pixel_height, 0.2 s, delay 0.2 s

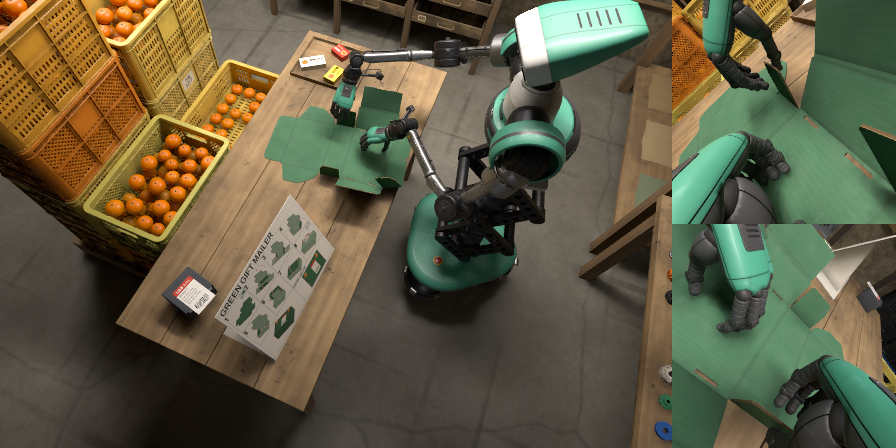R 48 1344 1177, -11 99 11, -26 8 -96, 21, tips 15 30 124, 21 65 125, 4 66 125, -13 65 121, -27 67 110. L 169 1392 1057, 0 100 0, 91 0 -42, 51, tips 15 -14 124, 21 -79 125, 4 -80 125, -13 -80 122, -27 -83 109. Base. Camera 1409, 1 89 46, 100 -1 0

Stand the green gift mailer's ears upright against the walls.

R344115054500500500490t500504500i500493500m500494500r500492500l500490500 L375148001499500500501t500500500i500498501m500499500r500500500l500500500 B500500500
